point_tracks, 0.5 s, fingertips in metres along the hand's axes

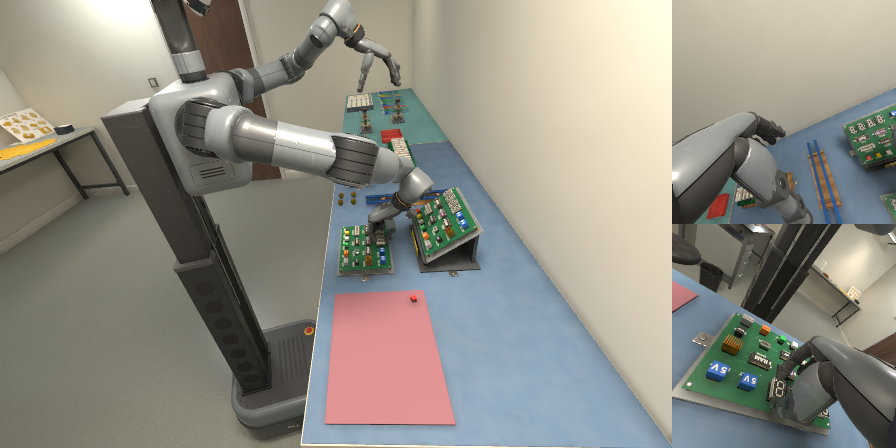R 147 47 997, 10 82 56, -94 -10 31, 12, tips 17 27 123, 25 66 125, 6 45 63, -14 42 56. L 132 -430 942, 12 82 56, -97 22 -11, 96, tips 17 13 122, 29 -106 123, 6 -107 125, -18 -107 121. Base. Camera 1509, -12 -82 -56
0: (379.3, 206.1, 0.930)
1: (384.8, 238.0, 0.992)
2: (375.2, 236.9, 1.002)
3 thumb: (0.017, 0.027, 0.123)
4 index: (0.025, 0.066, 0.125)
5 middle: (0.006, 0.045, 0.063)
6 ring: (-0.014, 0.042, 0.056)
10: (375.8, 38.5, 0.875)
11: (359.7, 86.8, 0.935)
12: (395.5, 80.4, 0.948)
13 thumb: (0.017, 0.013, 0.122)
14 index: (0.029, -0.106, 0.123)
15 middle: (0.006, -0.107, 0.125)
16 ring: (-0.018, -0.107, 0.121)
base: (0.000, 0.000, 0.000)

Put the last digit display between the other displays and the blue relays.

0: (378.9, 207.9, 0.934)
1: (382.8, 239.3, 0.998)
2: (376.7, 238.6, 1.004)
3 thumb: (0.019, 0.036, 0.121)
4 index: (0.024, 0.056, 0.122)
5 middle: (0.006, 0.044, 0.064)
6 ring: (-0.013, 0.042, 0.056)
